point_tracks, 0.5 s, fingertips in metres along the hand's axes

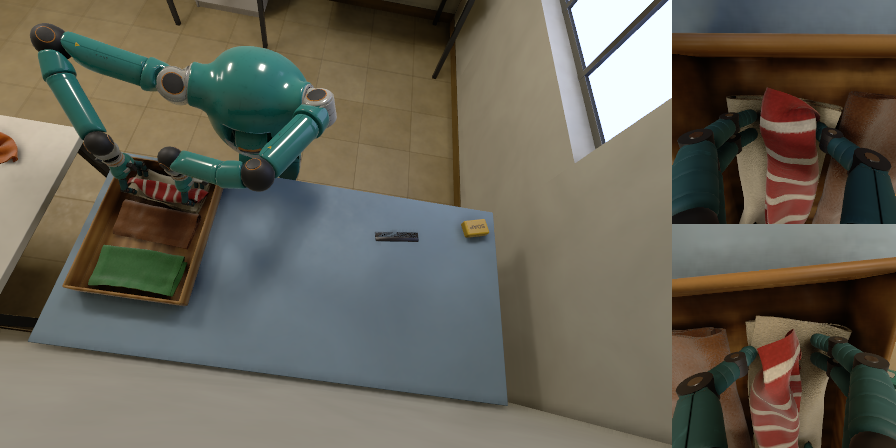R -737 -156 1144, -10 37 93, 16 -91 38, 59, tips 0 -39 145, 12 37 147, -12 37 146. L -528 -111 1152, -10 38 92, -17 91 -39, 59, tips 0 39 146, 12 -37 147, -12 -38 147. Base. Camera 1117, 10 -37 -92
0: (119.2, 163.4, 1.033)
1: (132.7, 190.3, 1.129)
2: (141.3, 172.0, 1.159)
3 thumb: (0.000, -0.039, 0.145)
4 index: (0.012, 0.037, 0.147)
5 middle: (-0.012, 0.037, 0.146)
10: (183.0, 176.9, 1.042)
11: (190.5, 202.6, 1.137)
12: (197.9, 184.3, 1.168)
13 thumb: (0.000, 0.039, 0.146)
14 index: (0.012, -0.037, 0.147)
15 middle: (-0.012, -0.038, 0.147)
base: (0.000, 0.000, 0.000)

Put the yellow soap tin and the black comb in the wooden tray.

0: (118.4, 164.8, 1.030)
1: (131.8, 191.9, 1.125)
2: (140.8, 172.9, 1.156)
3 thumb: (0.000, -0.040, 0.145)
4 index: (0.012, 0.038, 0.147)
5 middle: (-0.012, 0.039, 0.146)
10: (183.0, 176.7, 1.040)
11: (190.4, 202.8, 1.135)
12: (198.0, 183.9, 1.167)
13 thumb: (0.000, 0.040, 0.146)
14 index: (0.012, -0.039, 0.147)
15 middle: (-0.012, -0.039, 0.147)
